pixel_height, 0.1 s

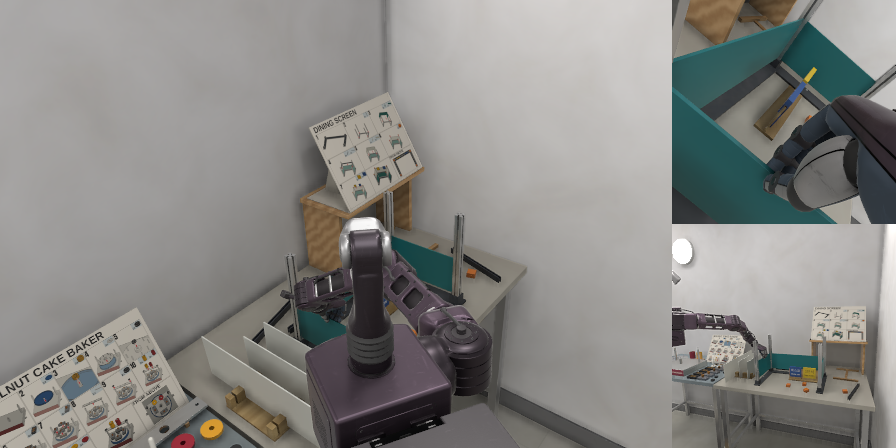R -88 986 1217, -4 99 15, 57 -10 82, 0, tips 13 34 104, 17 45 105, 4 44 105, -10 43 102, -22 41 91. Base. Camera 1157, -3 50 87, 100 7 0

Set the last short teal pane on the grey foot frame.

R328318168t502527486i500481490m500492495r500497499l500501500
